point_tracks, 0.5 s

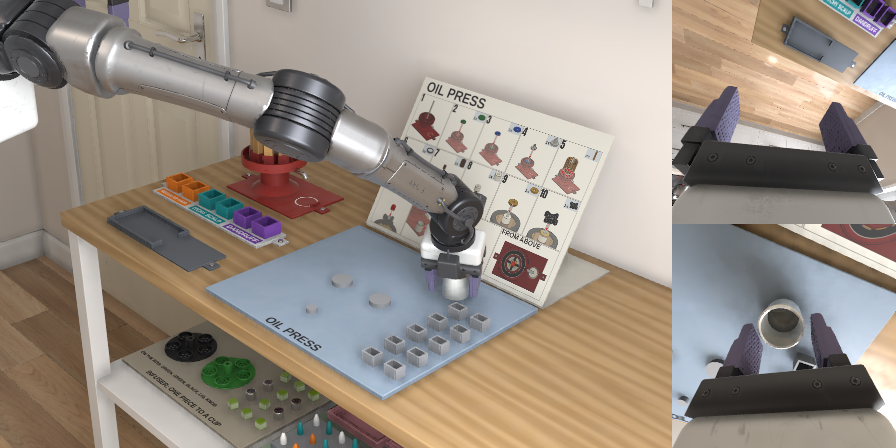R 194 93 1630, 10 71 70, 95 13 -27, 58. L -423 -361 1771, -1 90 44, 83 25 -50, 94. Base. Camera 837, 1 -90 -44
0: (451.8, 228.3, 1.546)
1: (430.2, 276.7, 1.641)
2: (477.0, 283.7, 1.619)
10: (89.9, -49.1, 1.718)
11: (119.9, 24.5, 1.742)
12: (74.2, 14.9, 1.799)
base: (0.000, 0.000, 0.000)

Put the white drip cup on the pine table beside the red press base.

0: (452.2, 223.6, 1.543)
1: (435.5, 273.2, 1.635)
2: (472.1, 278.6, 1.618)
10: (89.9, -49.2, 1.718)
11: (119.8, 24.5, 1.742)
12: (74.2, 14.9, 1.799)
